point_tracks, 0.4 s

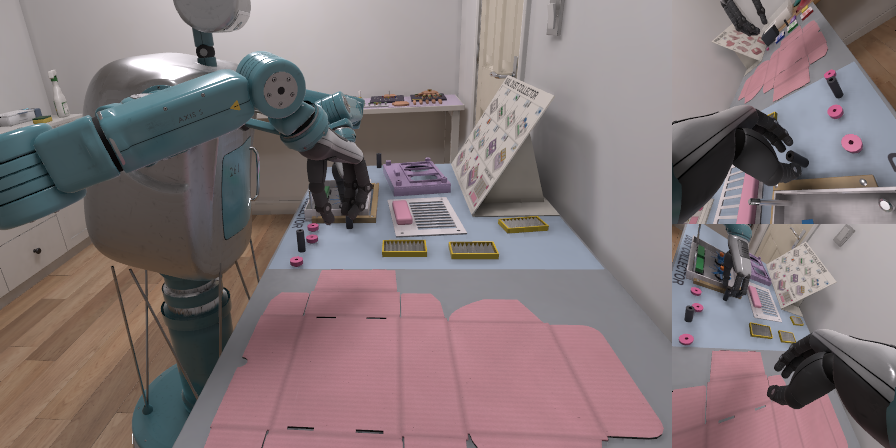R 5 -18 689, 6 92 39, 77 -29 57, 22, tips 15 28 124, 24 65 125, 7 65 125. L 27 -40 1032, 6 92 39, -35 -35 87, 28, tips 15 -25 125, 24 -69 126, 7 -68 125. Base. Camera 418, -6 -92 -39
0: (333.6, 130.0, 0.643)
1: (327.2, 214.7, 0.677)
2: (349.1, 207.0, 0.701)
3: (0.015, 0.028, 0.124)
4: (0.024, 0.065, 0.125)
5: (0.007, 0.065, 0.125)
10: (344.7, 152.3, 0.986)
11: (343.4, 201.8, 1.053)
12: (351.5, 208.6, 1.012)
13: (0.015, -0.025, 0.125)
14: (0.024, -0.069, 0.126)
15: (0.007, -0.068, 0.125)
base: (0.000, 0.000, 0.000)

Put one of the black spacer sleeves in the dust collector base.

0: (333.6, 130.1, 0.643)
1: (327.2, 214.8, 0.677)
2: (349.1, 207.0, 0.701)
10: (344.9, 157.2, 0.990)
11: (345.0, 207.3, 1.051)
12: (350.5, 211.9, 1.023)
13: (0.015, -0.034, 0.125)
14: (0.024, -0.059, 0.126)
15: (0.007, -0.061, 0.125)
